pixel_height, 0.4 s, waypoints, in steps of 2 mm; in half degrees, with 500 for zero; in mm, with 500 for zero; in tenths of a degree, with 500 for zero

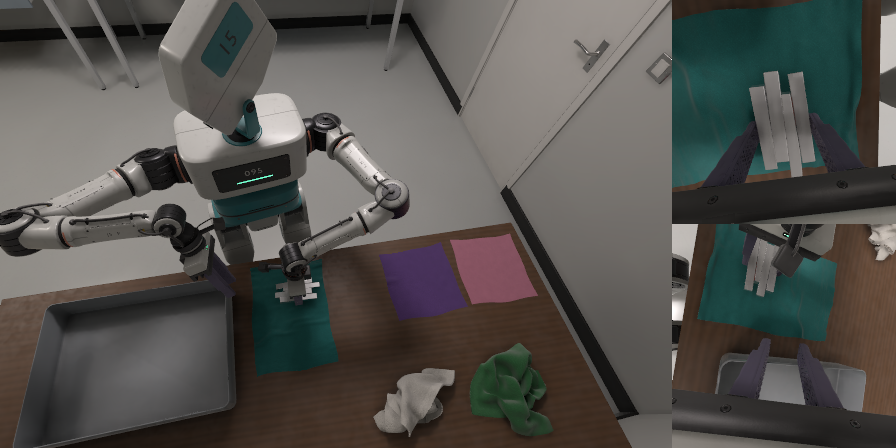R -237 888 319, 37 89 -26, 19 -34 -92, 38. L -60 1050 367, 1 100 0, -18 0 98, 69. Base. Camera 1888, 5 86 51, 100 -6 0

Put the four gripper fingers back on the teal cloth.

R229285499500500500500 L290292414499500500461 B499500500
